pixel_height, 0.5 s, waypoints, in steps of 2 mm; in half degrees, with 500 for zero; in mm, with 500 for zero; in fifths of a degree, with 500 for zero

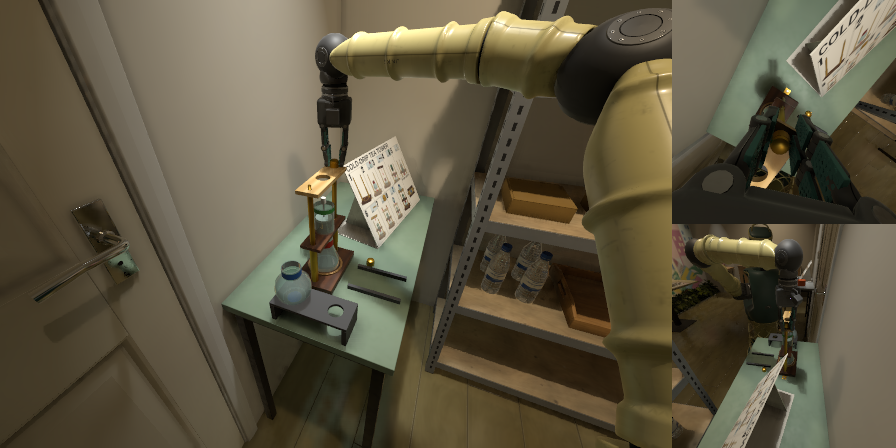R -3 245 707, 0 100 0, 99 0 -12, 25. Head -3 33. Camera 1273, 0 54 84, 100 0 0

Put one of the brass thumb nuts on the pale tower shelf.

R338159513500627500476
